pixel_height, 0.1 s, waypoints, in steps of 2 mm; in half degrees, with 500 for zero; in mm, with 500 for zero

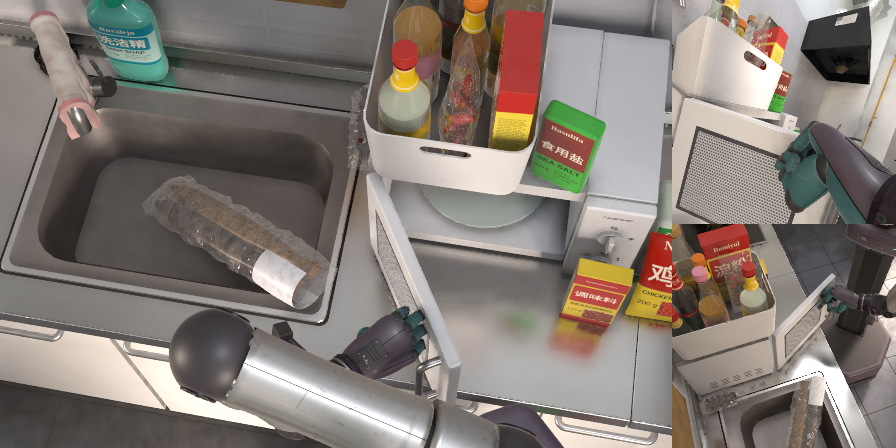R 18 1504 537, 37 70 61, 75 -62 25, 0, tips 21 44 80, 18 47 124, 6 43 74, -10 40 66, -22 39 60. Camera 2476, -5 91 42, 100 6 0

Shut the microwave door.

R456287485500500500500t500500500i499500500m500500500r500500500l500500501
